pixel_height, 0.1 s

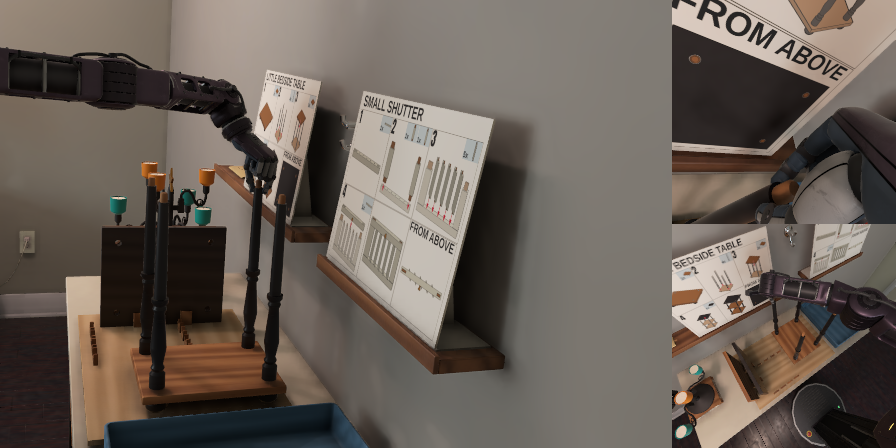R -133 296 1529, 0 100 0, 95 0 -32, 7, tips 12 24 104, 13 50 105, 6 38 53, -8 35 47, -18 35 42. Base. Camera 707, 2 23 97, 100 -9 0

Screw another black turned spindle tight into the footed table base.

R259187411500498500493t501506499i501494499m500499501r500501500l500500500 B500500500
